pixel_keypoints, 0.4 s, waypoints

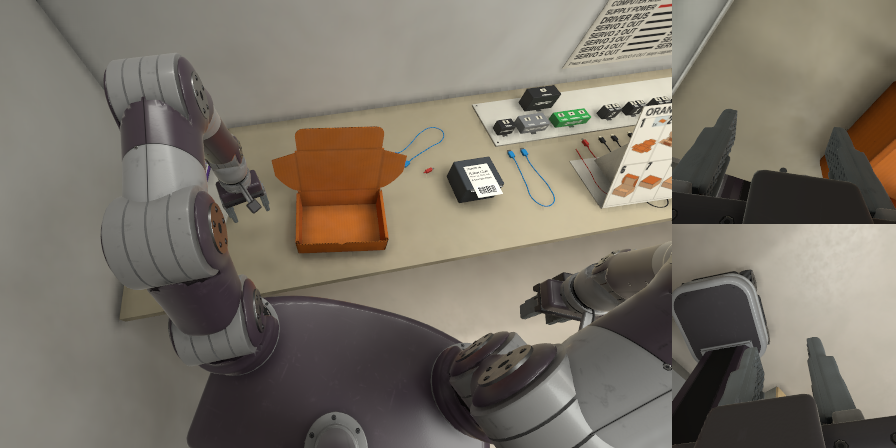R 406 180 627, 1 48 88, 98 19 -11, 38. L -226 -36 824, 0 49 87, 91 -36 20, 76. Base. Camera 827, 0 -48 -88

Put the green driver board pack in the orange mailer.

R739607502685626501715636501 L377440505407463514379498494 B500500500
